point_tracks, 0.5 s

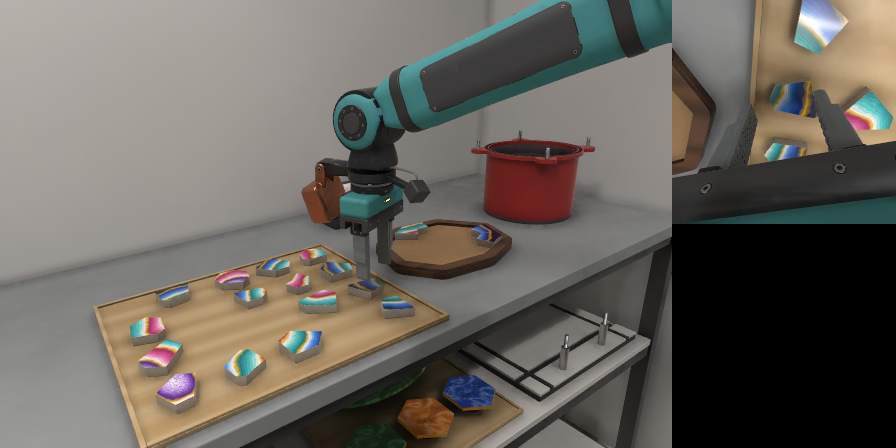R 60 62 736, 5 94 33, -57 30 -77, 55. Camera 359, -4 -94 -33
0: (371.3, 188.7, 0.695)
1: (384.8, 254.2, 0.764)
2: (360.6, 271.9, 0.707)

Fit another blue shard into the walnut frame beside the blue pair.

0: (368.4, 195.7, 0.695)
1: (381.4, 260.8, 0.764)
2: (357.6, 278.9, 0.705)
